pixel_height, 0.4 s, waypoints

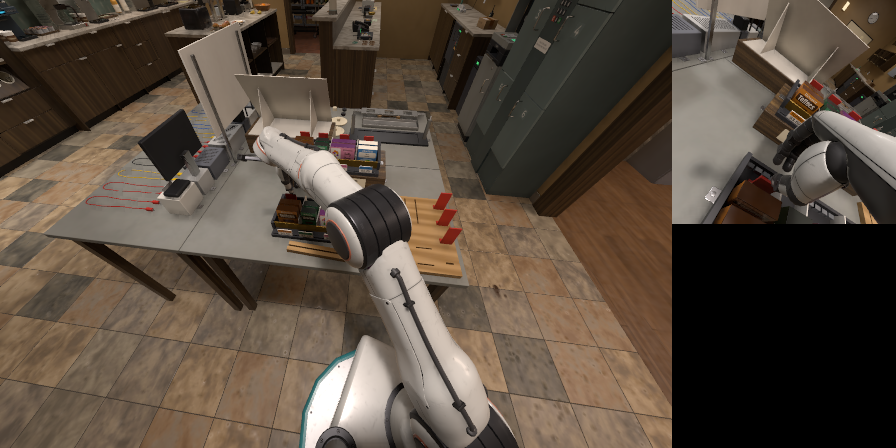R -173 595 678, 0 100 -1, 14 1 99, 12, tips 21 50 176, 34 84 178, 9 83 178, -14 57 94, -30 55 85. Base. Camera 712, 0 77 63, 100 0 0

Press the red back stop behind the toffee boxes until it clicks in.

R292189103500500500501t500500500i500500501m500500500r500500500l500500500 B500500500
